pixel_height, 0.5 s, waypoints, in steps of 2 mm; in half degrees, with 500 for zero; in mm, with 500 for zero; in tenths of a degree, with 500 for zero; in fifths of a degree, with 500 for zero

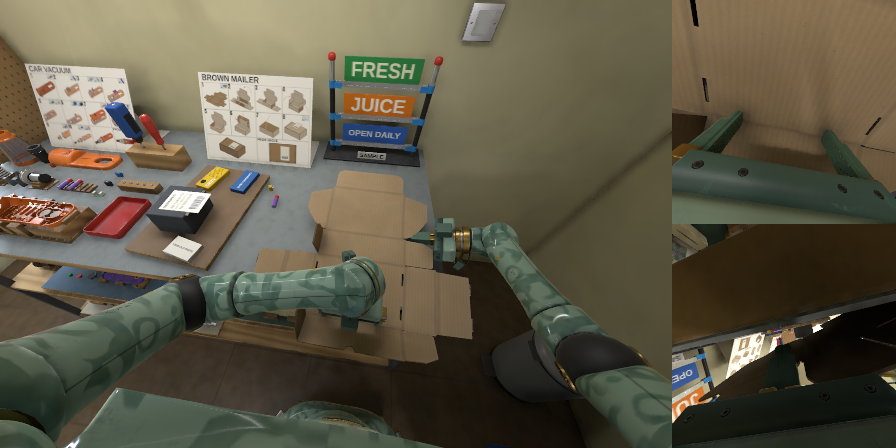R 193 520 386, -92 29 26, -28 0 -96, 0. L 32 545 182, 1 99 11, 98 1 -17, 110. Base. Head 8 50. Camera 1336, 0 77 64, 100 0 0

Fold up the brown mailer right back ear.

R405236408500500500500 L351304410508500499500
